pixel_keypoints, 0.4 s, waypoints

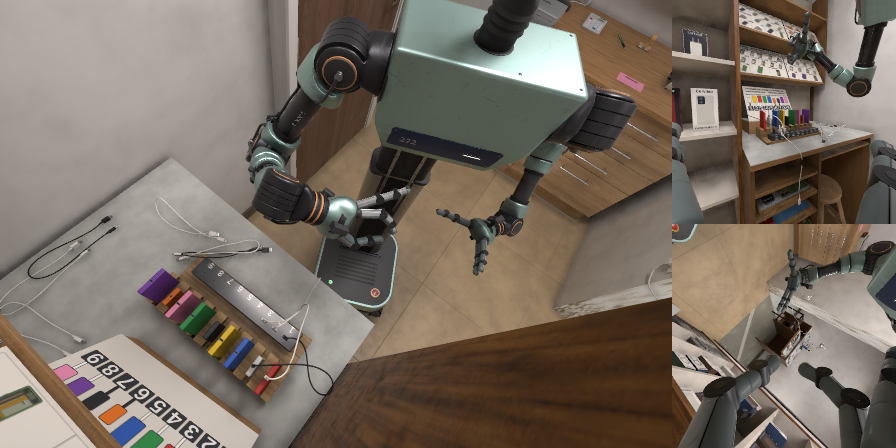R 92 21 655, 81 30 50, 54 -73 -42, 59, tips 0 -13 146, 12 103 129, -12 23 147. L 343 46 917, -87 21 -44, -40 -83 39, 126, tips 0 96 132, 12 -103 128, -12 -103 128. Base. Camera 1848, 12 -42 -90

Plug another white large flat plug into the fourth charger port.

R496486500531535502556491498t500500500i500500500m500500500 L645509500604491500631555500t500500500i500500500m500500500 B468386470
